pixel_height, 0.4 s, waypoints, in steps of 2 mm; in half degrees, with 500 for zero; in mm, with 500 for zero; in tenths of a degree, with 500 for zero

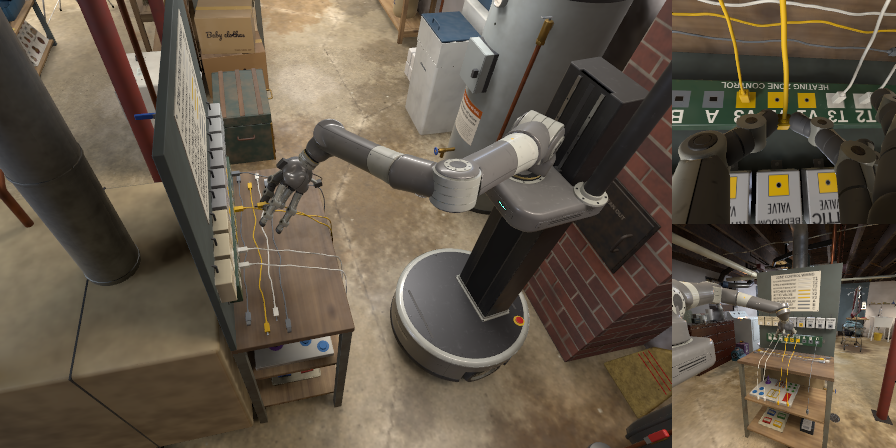R -175 942 852, -66 71 -25, 28 -7 -96, 8, tips 0 -17 175, 30 94 177, 0 14 177, -30 94 177. Base. Camera 1919, 3 77 63, 100 -3 0

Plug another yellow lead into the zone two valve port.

R261204486500501501492t500513495i500500500m500479491r500500500 B500500500
